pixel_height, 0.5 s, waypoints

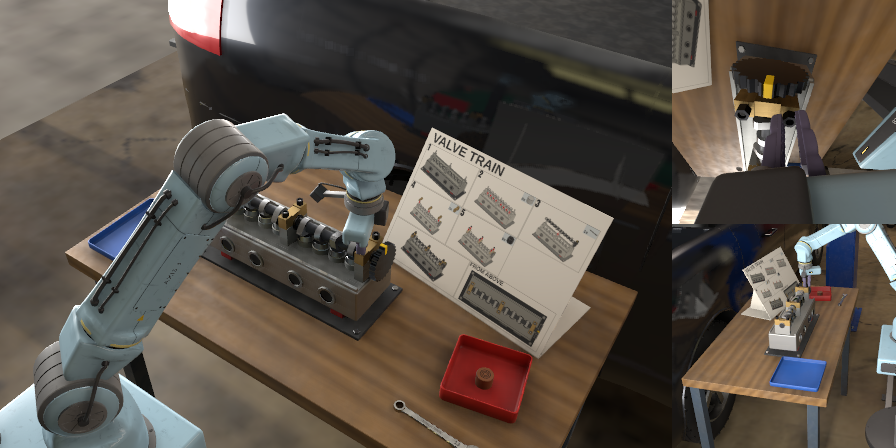R 49 837 948, 1 100 0, -24 0 -97, 12. Base. Camera 1030, 0 64 77, 100 0 0

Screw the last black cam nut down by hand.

R364243192501627500488 B500500500
